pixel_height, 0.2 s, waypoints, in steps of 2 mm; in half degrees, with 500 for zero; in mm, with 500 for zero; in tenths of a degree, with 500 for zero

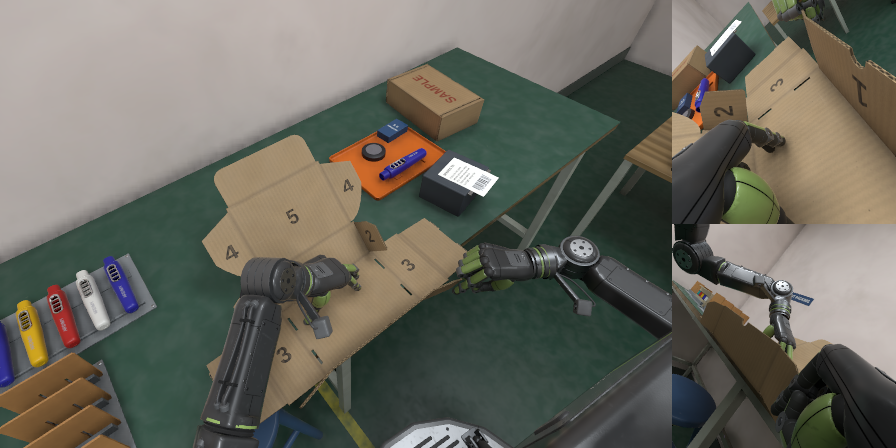R 222 673 385, -73 69 -6, -68 -73 -5, 0, tips 21 44 80, 18 48 125, 6 44 74, -10 40 66, -22 38 59. L -28 680 368, -1 100 6, -76 3 -65, 96, tips 15 14 122, 24 -106 124, 6 -108 125, -10 -40 66, -22 -39 59. Base. Camera 1445, -2 77 64, 100 3 0

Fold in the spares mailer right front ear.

R439277388500495496500t501500500i500500500m500500500r500500500l500500501 L332302379497501501500t501497501i500499500m501500500r500500500l500500500 B500500500
